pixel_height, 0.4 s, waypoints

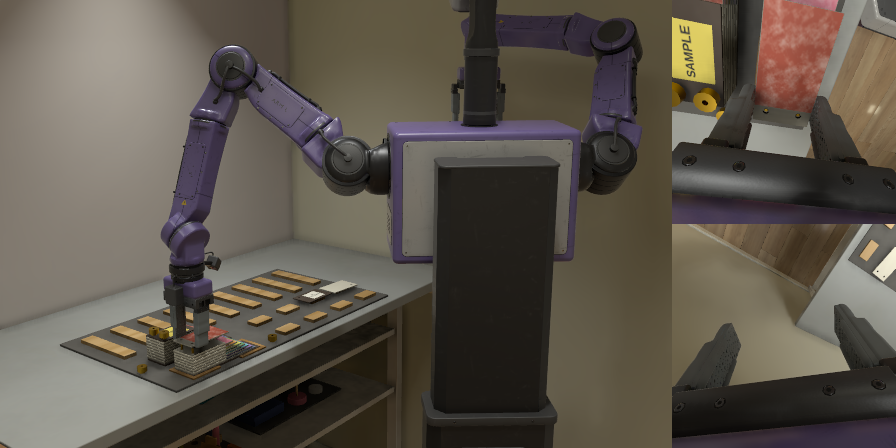R 337 216 1935, 0 100 0, -100 0 -1, 94. L -299 598 1512, -1 100 0, 78 0 -62, 55. Base. Camera 678, 0 24 97, 100 1 0

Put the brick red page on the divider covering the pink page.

R476118461 L190340071500500500492
